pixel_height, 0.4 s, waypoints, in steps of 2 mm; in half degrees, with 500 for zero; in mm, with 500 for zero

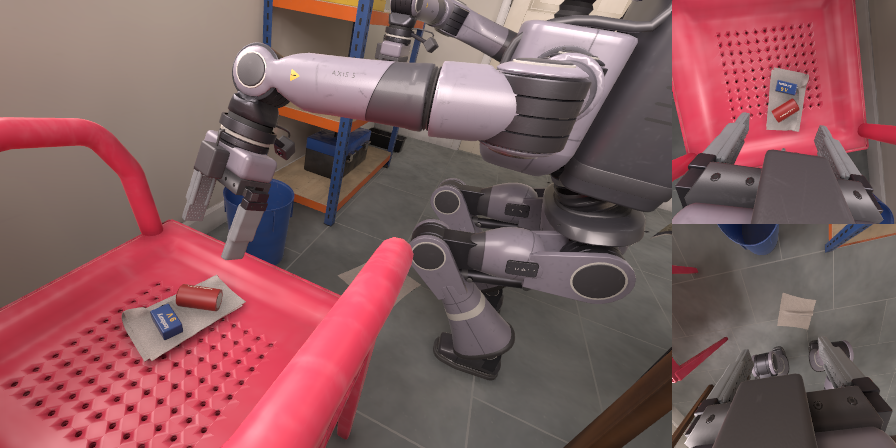R 160 175 929, 0 100 0, 43 0 90, 94. L -126 277 374, -26 93 -26, -72 -1 69, 94. Camera 842, 8 54 84, 99 -15 0

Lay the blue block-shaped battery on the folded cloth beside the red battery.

done
